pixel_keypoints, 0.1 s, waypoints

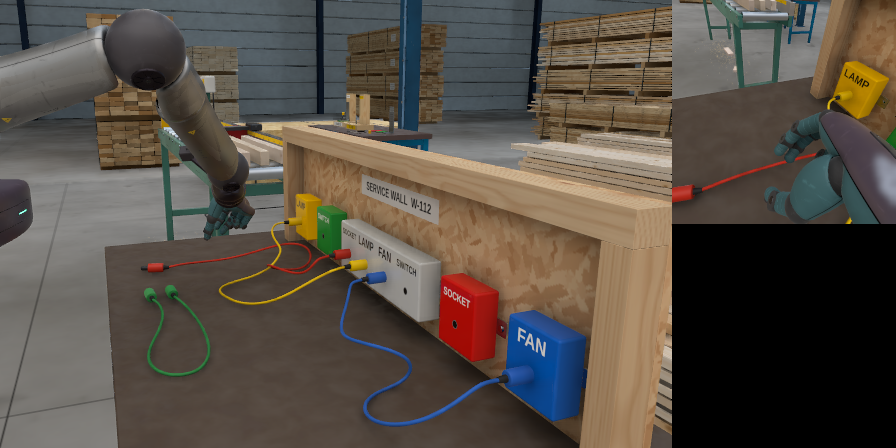R -261 14 1291, -45 76 47, 37 -32 87, 35, tips 15 22 124, 24 72 125, 6 72 125, -10 40 66, -22 39 60. Base. Camera 412, 0 -97 -23

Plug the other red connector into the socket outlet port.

R395445518366518505376504512t500499500i500501500m500501499r500501500l500500500 B500500500
